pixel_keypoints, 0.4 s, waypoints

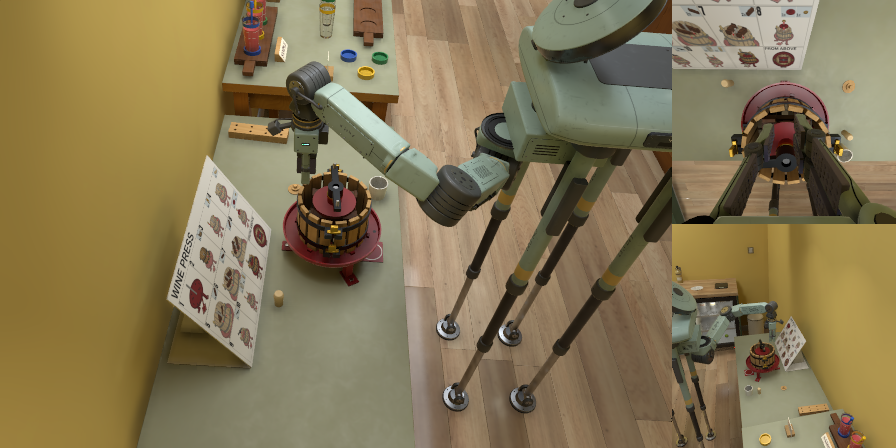R -71 -122 1305, -6 66 75, 3 -75 66, 25. Base. Camera 1180, 6 -66 -74

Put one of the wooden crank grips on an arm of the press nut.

R445405472445479468447448480 B500500500
